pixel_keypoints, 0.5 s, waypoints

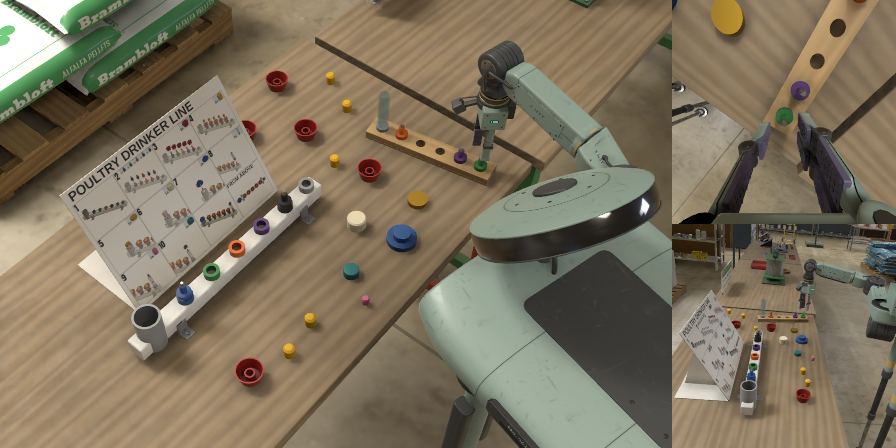R 328 -172 1940, 0 61 79, -1 -79 61, 34. Base. Camera 1528, 0 -61 -79

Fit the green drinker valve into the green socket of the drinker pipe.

R651346518 B500500500
